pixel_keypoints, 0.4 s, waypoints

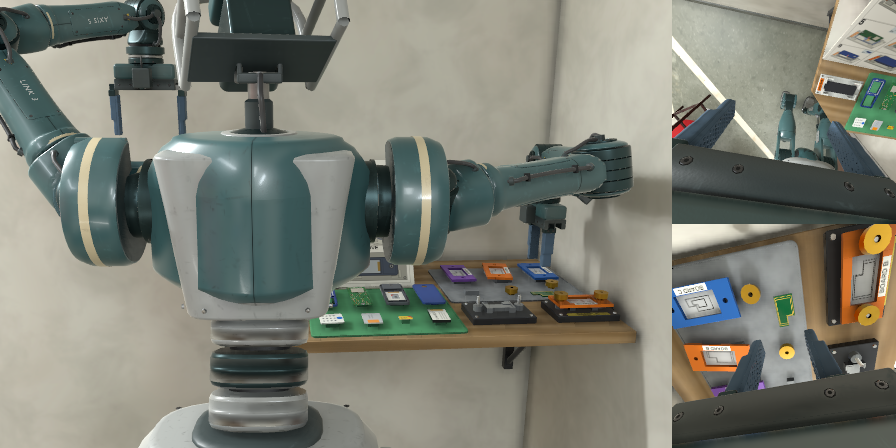R 431 70 1320, -1 97 23, 14 23 -96, 48. L -357 -183 1196, -1 97 24, 100 0 4, 110. Base. Camera 1312, 1 -97 -23

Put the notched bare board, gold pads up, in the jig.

R709480505697554506711568506 L311261500 B500500500
